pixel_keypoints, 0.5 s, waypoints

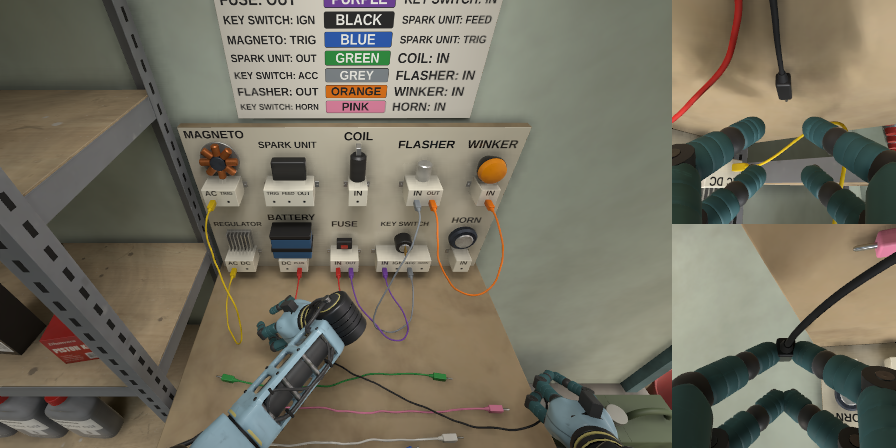R 382 289 570, 22 -10 97, -96 -17 20, 6, tips 18 -10 130, 19 12 130, -19 5 130, -19 -5 130. L -134 215 690, -64 27 72, -50 57 -65, 23, tips 19 19 131, 19 -20 131, -19 -20 131, -19 20 131. Base. Head 0 41. Camera 1501, 0 -75 -66

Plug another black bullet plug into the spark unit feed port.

R750818495718744497706740495t500516492i500473485m500475484r500525484 L469654561429669543439646543t500500500i500499500m500500500r500501500 E501500
